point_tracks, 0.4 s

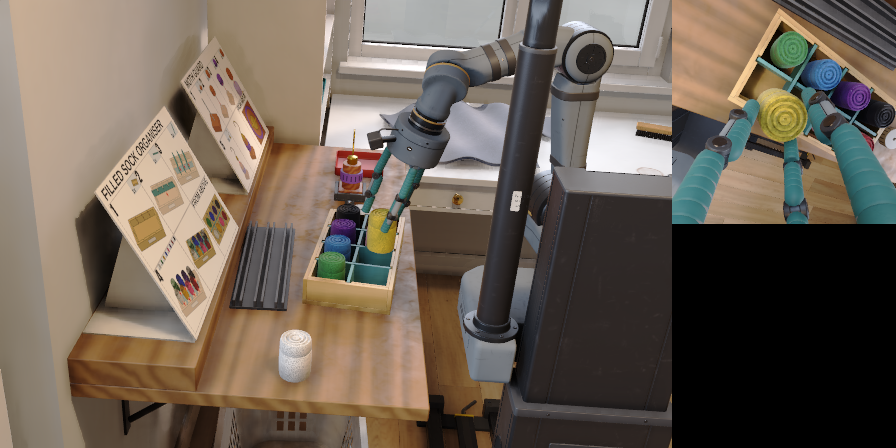R 91 -18 1521, -33 79 52, -86 -48 18, 55. Base. Camera 839, 6 -89 -45
0: (407.0, 161.3, 1.458)
1: (400.1, 223.1, 1.514)
2: (365.9, 204.2, 1.527)
base: (0.000, 0.000, 0.000)

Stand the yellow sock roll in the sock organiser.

0: (399.4, 156.8, 1.514)
1: (391.6, 215.3, 1.572)
2: (363.6, 196.8, 1.592)
